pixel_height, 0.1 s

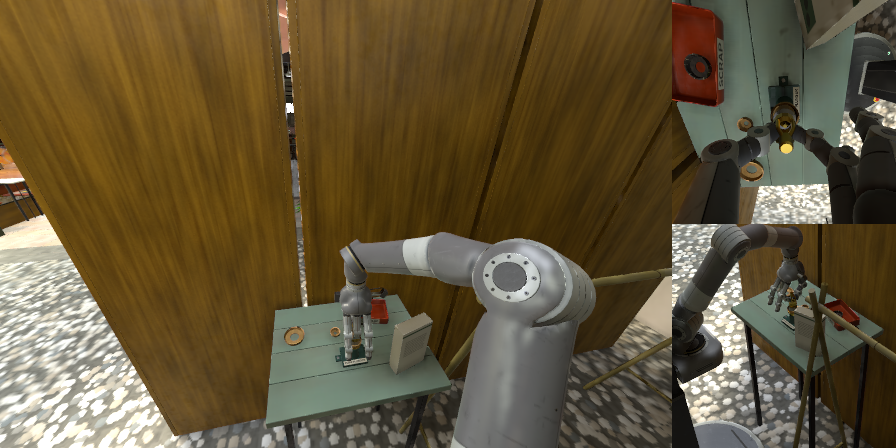R 62 630 541, 1 100 0, 7 0 -100, 11, tips 0 -17 175, 30 94 176, 0 17 177, -30 94 176. Base. Camera 776, 0 42 91, 100 0 0

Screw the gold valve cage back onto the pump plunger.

R354328140500500500489t500512495i500500500m500482492r500500500 B500500500
